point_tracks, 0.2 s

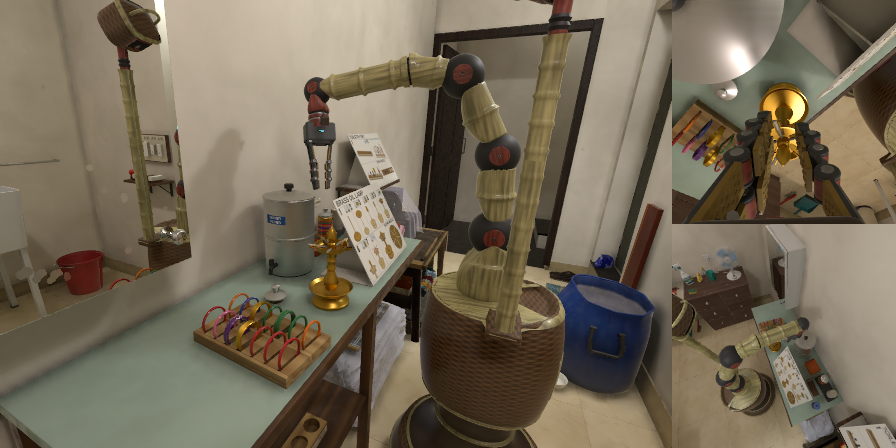R -44 -127 1030, 5 100 0, 96 -4 28, 22. Base. Camera 501, 2 -96 -29
0: (318.9, 142.2, 1.030)
1: (314.0, 181.5, 1.024)
2: (327.3, 181.4, 1.036)
base: (0.000, 0.000, 0.000)

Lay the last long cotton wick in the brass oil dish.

0: (319.7, 140.9, 1.082)
1: (316.7, 178.5, 1.077)
2: (328.8, 178.1, 1.093)
